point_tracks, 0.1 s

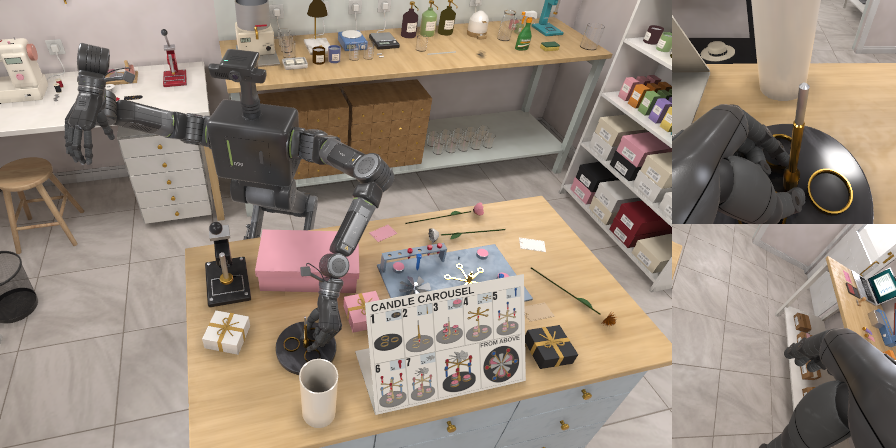R -625 -202 1297, -2 74 67, -21 65 -73, 96, tips 15 -12 123, 21 106 124, 4 106 125, -13 107 122, -28 104 102. L -78 325 1356, -56 76 32, -45 -61 65, 13, tips 15 -27 125, 15 -67 126, 7 -43 74, -10 -41 65, -21 -39 60. Base. Camera 1186, 2 -74 -67
0: (83.6, 105.4, 1.217)
1: (110.0, 135.1, 1.340)
2: (85.5, 158.7, 1.255)
3: (0.015, -0.012, 0.123)
4: (0.021, 0.106, 0.124)
5: (0.004, 0.106, 0.125)
6: (-0.013, 0.107, 0.122)
7: (-0.028, 0.104, 0.102)
10: (331.1, 309.8, 1.318)
11: (304.2, 336.0, 1.367)
12: (309.2, 345.1, 1.346)
13: (0.015, -0.027, 0.125)
14: (0.015, -0.067, 0.126)
15: (0.007, -0.043, 0.074)
16: (-0.010, -0.041, 0.065)
17: (-0.021, -0.039, 0.060)
base: (0.000, 0.000, 0.000)

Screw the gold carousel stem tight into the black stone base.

0: (83.6, 105.5, 1.217)
1: (110.0, 135.2, 1.339)
2: (85.5, 158.8, 1.255)
10: (330.2, 308.2, 1.322)
11: (304.0, 336.3, 1.366)
12: (309.8, 344.9, 1.346)
14: (0.015, -0.066, 0.125)
